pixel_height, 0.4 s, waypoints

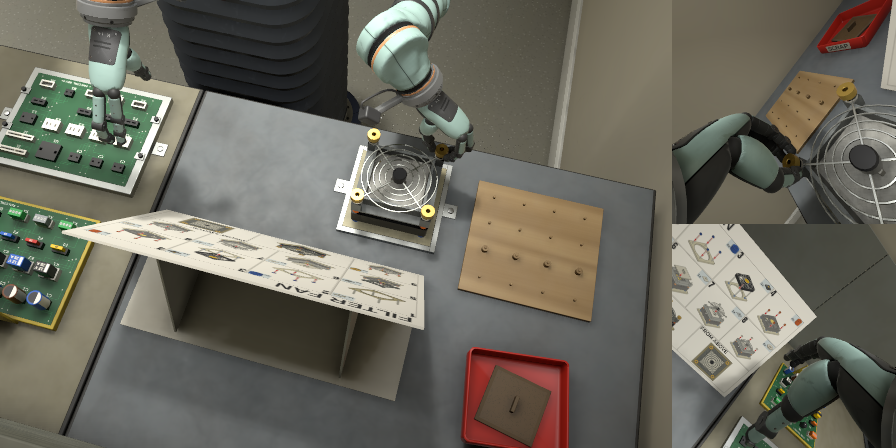R -264 689 460, 0 100 0, -25 0 -97, 81, tips 13 -10 103, 18 89 104, 3 90 105. L 156 837 479, 1 100 0, -92 1 40, 14, tips 13 -26 104, 20 -52 105, 5 -52 105. Base. Camera 933, 0 92 39, 100 0 0

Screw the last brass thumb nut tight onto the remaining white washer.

R131104244500500500500 L440148096501598501486t499495499i499502500m500504499 B500500500
